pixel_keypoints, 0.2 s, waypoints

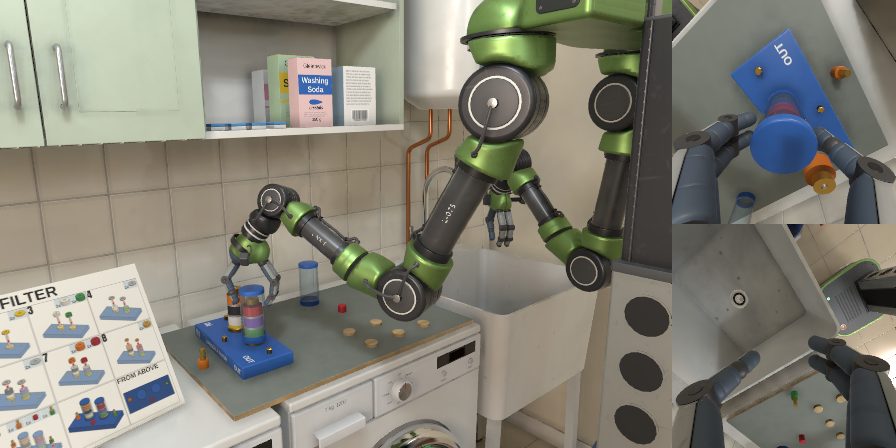R 473 42 1459, 3 98 21, 14 20 -97, 52, tips 0 -35 145, 12 34 147, -12 34 146. L -192 170 1141, 1 98 21, -100 -1 7, 60, tips 0 39 145, 12 -38 147, -12 -38 146. Base. Camera 546, -3 -98 -21

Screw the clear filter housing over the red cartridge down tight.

R661460500655517497664524503t500500500i500501500m500500500 L425525499400594498437605500t500505500i500496500m500497500 B500500500
